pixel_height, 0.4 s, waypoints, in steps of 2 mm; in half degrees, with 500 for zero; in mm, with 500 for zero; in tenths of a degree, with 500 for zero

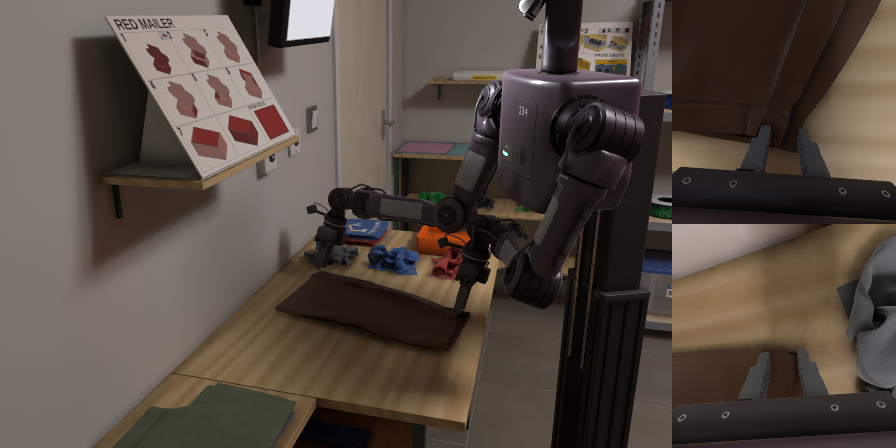R -61 696 1713, -32 94 -8, 40 21 89, 30. L 299 698 1420, -26 96 -7, 41 17 90, 30. Base. Camera 1512, -1 32 95, 100 2 0

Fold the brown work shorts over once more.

R321255419513501497512 L460294419513500500512 B500500500
